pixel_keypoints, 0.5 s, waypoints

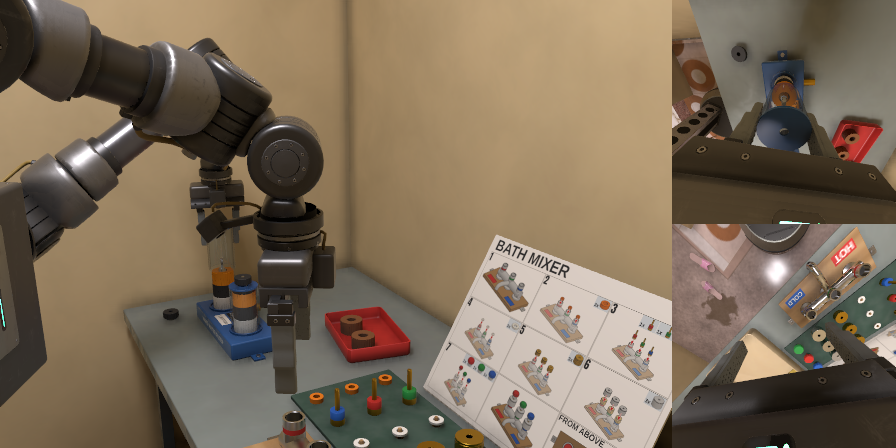R -44 135 727, 2 96 27, 7 -27 96, 110. L -248 30 1489, 2 96 27, 98 -7 17, 57. Base. Camera 623, -2 -96 -27

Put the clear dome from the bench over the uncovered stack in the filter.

R453527500 L382487514402564513370568514
